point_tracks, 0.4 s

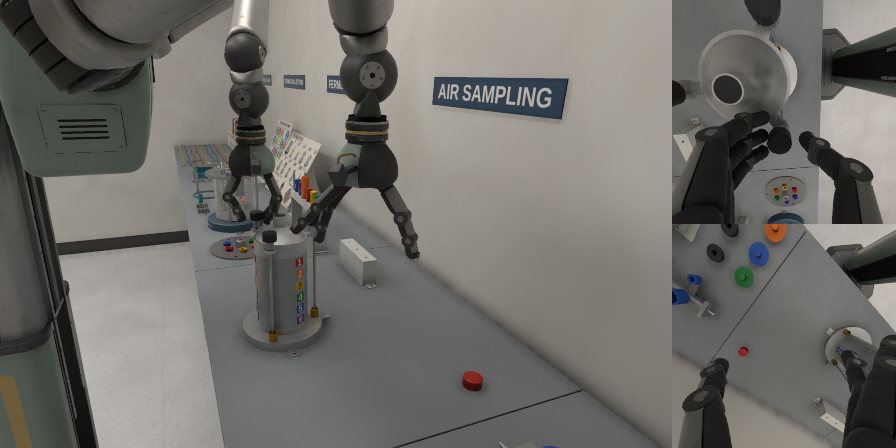R 41 24 653, -1 95 32, -91 -14 39, 126, tips 0 -75 145, 23 102 130, 0 74 147, -23 101 131. L -172 -21 917, -2 95 31, -98 4 -19, 35, tips 0 27 145, 23 -25 147, 0 -26 147, -23 -25 147. Base. Camera 527, 2 -95 -32
0: (365.1, 159.2, 0.614)
1: (410.5, 246.7, 0.625)
2: (318.8, 231.8, 0.681)
3: (0.000, -0.075, 0.145)
4: (0.023, 0.102, 0.130)
5: (0.000, 0.074, 0.147)
6: (-0.023, 0.101, 0.131)
10: (250.7, 155.9, 0.879)
11: (239.9, 213.5, 0.912)
12: (266.4, 212.4, 0.922)
13: (0.000, 0.027, 0.145)
14: (0.023, -0.025, 0.147)
15: (0.000, -0.026, 0.147)
16: (-0.023, -0.025, 0.147)
base: (0.000, 0.000, 0.000)

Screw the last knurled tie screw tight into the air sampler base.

0: (400.0, 158.4, 0.625)
1: (436.9, 238.2, 0.659)
2: (355.1, 235.6, 0.668)
3: (0.000, -0.061, 0.145)
4: (0.023, 0.103, 0.129)
5: (0.000, 0.058, 0.147)
6: (-0.023, 0.103, 0.129)
10: (250.8, 155.5, 0.879)
11: (242.3, 215.2, 0.898)
12: (263.8, 209.9, 0.936)
13: (0.000, 0.026, 0.145)
14: (0.023, -0.024, 0.146)
